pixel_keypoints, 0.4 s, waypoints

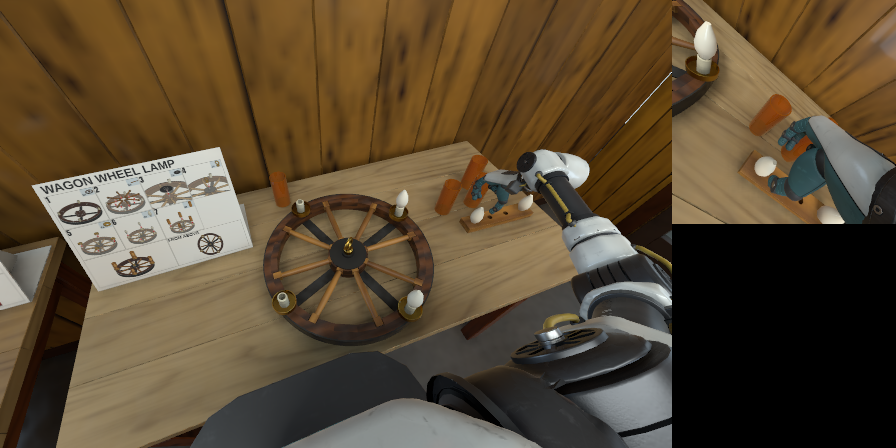R 440 -63 808, 0 62 78, -39 -72 58, 47, tips 15 16 124, 24 78 125, 7 78 125, -10 40 66, -22 39 60. Base. Camera 1503, 0 -62 -78

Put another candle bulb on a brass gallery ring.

R656444562648499553631474556t500500500i500500500m500500500r500500500l500500499
